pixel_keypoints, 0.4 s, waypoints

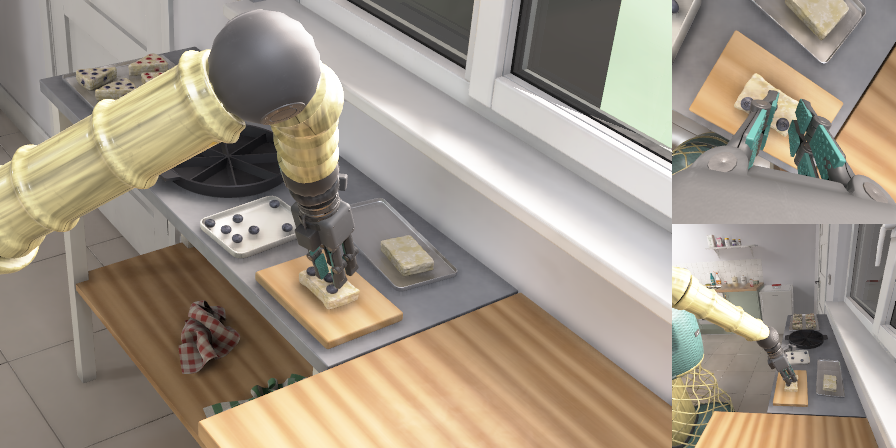R 0 67 1797, 17 65 74, 77 38 -51, 25. Base. Camera 1105, 5 -84 -54

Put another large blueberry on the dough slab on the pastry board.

R441420552445485550466499550 B500500500
